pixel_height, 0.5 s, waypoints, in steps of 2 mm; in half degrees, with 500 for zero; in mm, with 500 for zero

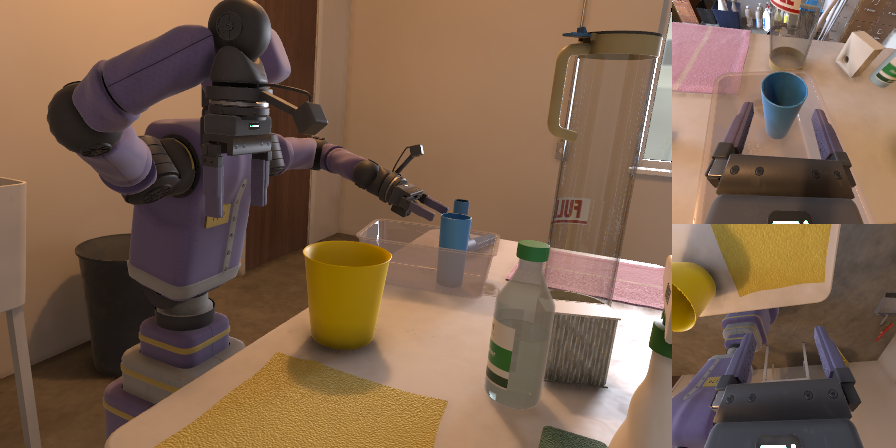R -102 118 574, 0 100 0, -46 0 -89, 68. L 220 224 1076, 80 32 -50, -53 0 -85, 68. Camera 1126, 1 24 97, 100 -5 0

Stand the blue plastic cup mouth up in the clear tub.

R237199504500500500500 L423179482500500500500
